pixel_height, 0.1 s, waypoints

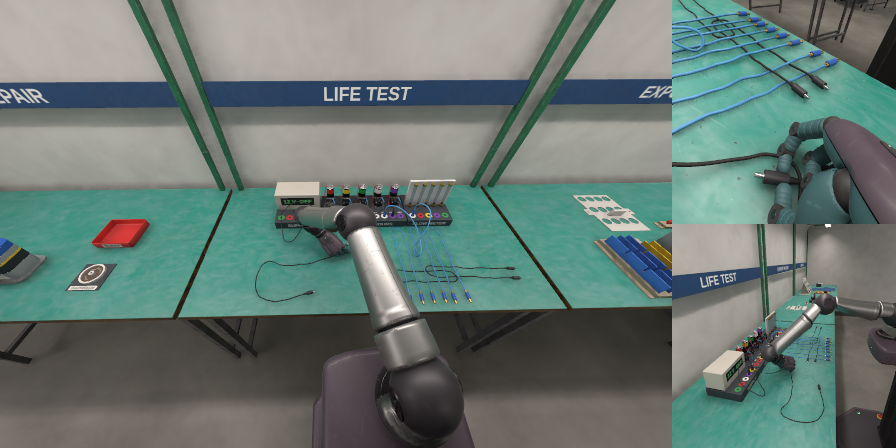R 36 788 568, 41 88 26, 55 0 -84, 0, tips 17 36 105, 25 58 107, 6 44 64, -10 41 57, -22 41 52. Base. Camera 785, 0 74 67, 100 0 0

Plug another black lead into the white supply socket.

R343244026500500500500t502509495i496490495m500500499r500500501l500500499 B500500500
